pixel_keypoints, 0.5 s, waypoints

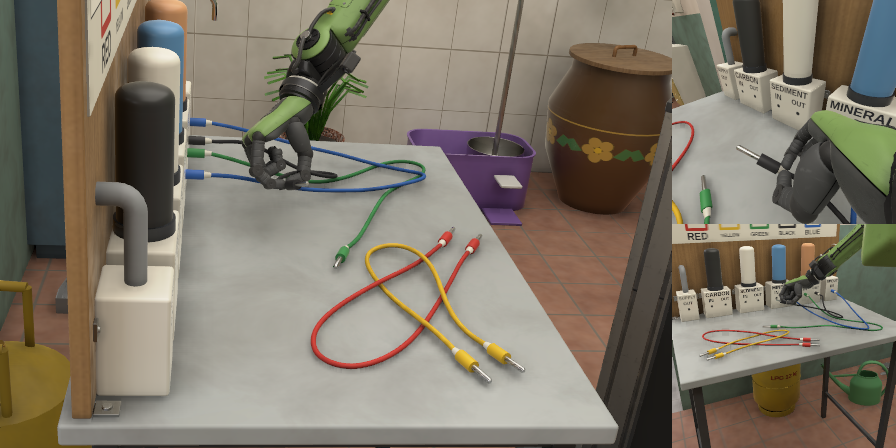R -70 -43 1237, 19 98 -9, -86 12 -49, 0, tips 17 37 106, 19 53 108, 7 45 62, -10 43 55. Base. Camera 1317, 9 -91 -41

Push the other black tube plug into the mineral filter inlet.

R439333479436464472418461476t502517489i503485489m500500500r500500500 B500500500
